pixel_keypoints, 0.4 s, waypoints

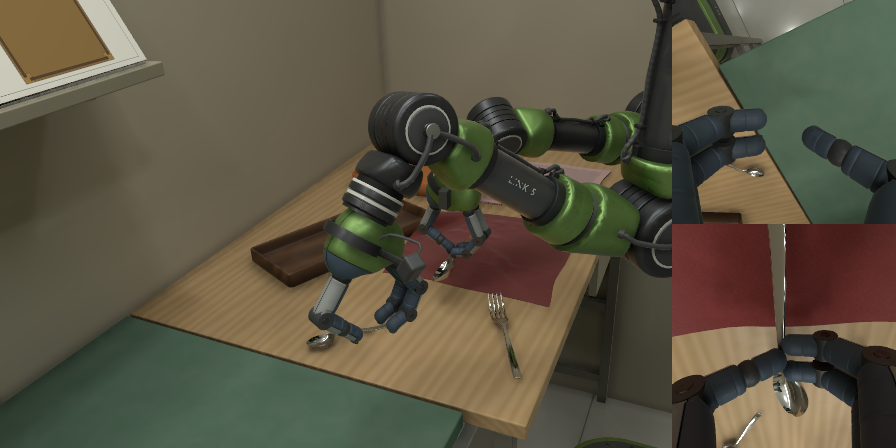R 201 50 1099, 9 90 42, 86 14 -49, 0, tips 0 -7 129, 12 7 130, -12 6 130. L 41 123 727, 10 90 43, -85 30 -44, 26, tips 0 22 130, 12 -21 130, -12 -21 130. Base. Camera 593, -10 -90 -42

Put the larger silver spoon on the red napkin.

R656422553650514551661516551t500507495i500495498m500496498 L525520500519672502550651499t500501500i500500500m500500500 B500500500
